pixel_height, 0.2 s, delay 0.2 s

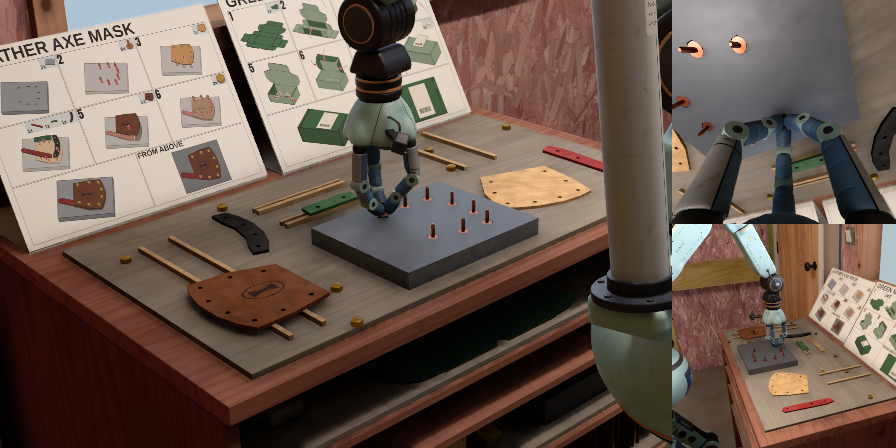R 37 578 1385, 0 100 0, -96 0 27, 1, tips 0 -9 146, 7 4 146, -7 4 146. Base. Camera 630, -2 40 92, 100 4 0

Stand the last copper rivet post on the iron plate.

R381206048500500500499t500506497i492496495m506496496 B500500500
